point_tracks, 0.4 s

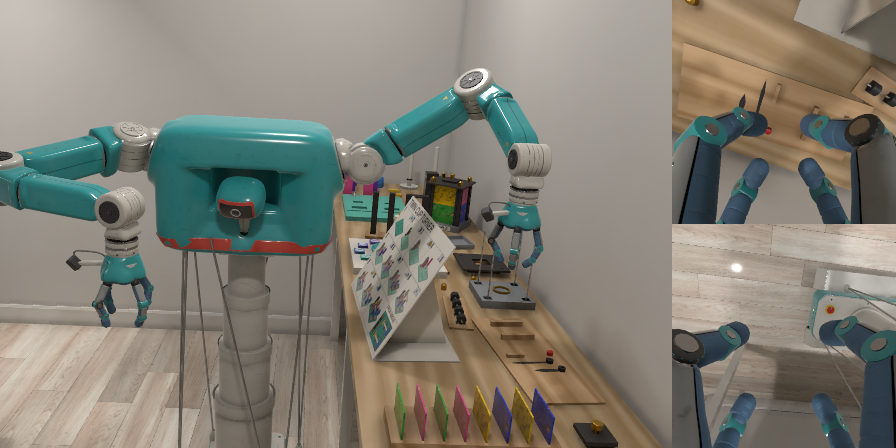R -407 174 1211, -6 96 29, 59 -20 78, 67, tips 0 -40 123, 41 0 123, 0 40 123, -40 0 123. L 373 76 1321, -7 95 29, -94 -16 30, 36, tips 0 25 123, 25 0 123, 0 -25 123, -25 0 123. Base. Camera 665, 6 -96 -29
0: (121.5, 254.8, 1.176)
1: (104.4, 320.6, 1.177)
2: (142.7, 306.5, 1.244)
3: (0.000, -0.040, 0.123)
4: (0.041, 0.000, 0.123)
5: (0.000, 0.040, 0.123)
6: (-0.040, 0.000, 0.123)
10: (521.0, 204.1, 1.286)
11: (498.5, 256.6, 1.329)
12: (526.0, 261.3, 1.312)
13: (0.000, 0.025, 0.123)
14: (0.025, 0.000, 0.123)
15: (0.000, -0.025, 0.123)
16: (-0.025, 0.000, 0.123)
base: (0.000, 0.000, 0.000)

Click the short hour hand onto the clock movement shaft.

0: (122.2, 253.4, 1.179)
1: (104.9, 319.1, 1.179)
2: (143.3, 305.2, 1.247)
4: (0.040, 0.000, 0.123)
10: (520.6, 203.2, 1.289)
11: (498.2, 255.7, 1.332)
12: (525.6, 260.4, 1.316)
base: (0.001, -0.002, 0.028)
